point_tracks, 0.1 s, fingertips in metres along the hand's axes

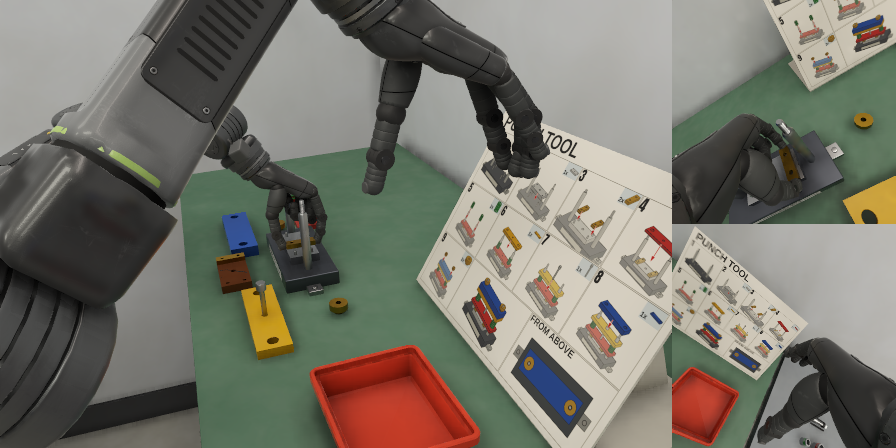R 86 -44 472, 7 91 40, 96 -17 22, 96, tips 15 -12 123, 21 106 124, 4 106 125, -13 107 122, -28 104 102. L -59 25 994, 11 96 24, -96 17 -22, 29, tips 16 -15 124, 15 -75 125, 6 -44 63, -10 -41 57, -21 -40 52. Base. Camera 483, -7 -91 -40
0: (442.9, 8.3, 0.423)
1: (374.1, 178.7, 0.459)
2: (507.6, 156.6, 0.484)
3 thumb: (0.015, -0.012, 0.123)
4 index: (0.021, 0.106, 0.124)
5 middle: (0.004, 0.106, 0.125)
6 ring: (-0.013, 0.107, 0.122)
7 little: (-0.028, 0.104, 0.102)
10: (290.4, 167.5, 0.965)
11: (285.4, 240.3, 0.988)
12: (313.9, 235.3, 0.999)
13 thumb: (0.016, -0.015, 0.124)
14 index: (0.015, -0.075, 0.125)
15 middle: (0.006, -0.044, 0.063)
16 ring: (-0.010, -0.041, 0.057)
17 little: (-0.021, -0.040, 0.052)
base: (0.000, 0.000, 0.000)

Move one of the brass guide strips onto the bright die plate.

0: (442.5, 8.1, 0.423)
1: (373.7, 178.6, 0.458)
2: (507.2, 156.5, 0.484)
10: (291.3, 167.5, 0.965)
11: (291.0, 239.5, 0.991)
12: (311.0, 235.8, 0.998)
13 thumb: (0.017, -0.031, 0.122)
14 index: (0.017, -0.060, 0.123)
15 middle: (0.006, -0.045, 0.062)
17 little: (-0.021, -0.041, 0.051)
